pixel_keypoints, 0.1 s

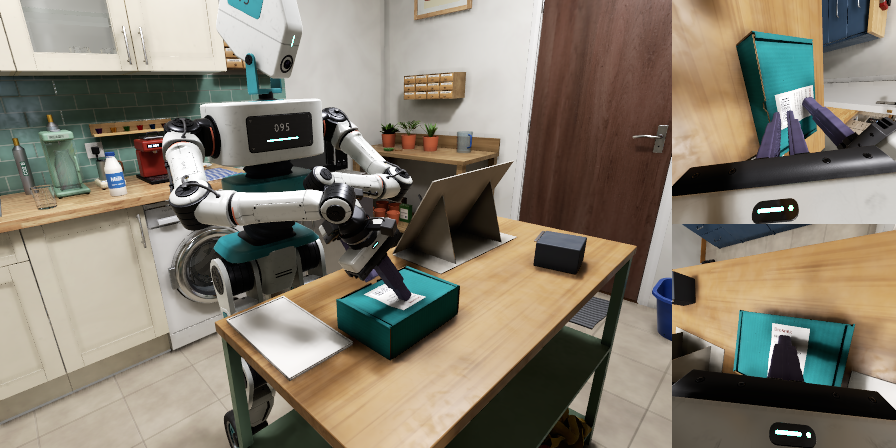R 144 149 823, 54 72 43, -62 69 -37, 0. L 80 115 885, 47 85 -23, 47 -47 -75, 12. Base. Camera 504, -4 -95 -32

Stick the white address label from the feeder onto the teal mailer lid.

R539546502568599501563609501 L508507502536568503529576503 B500500500
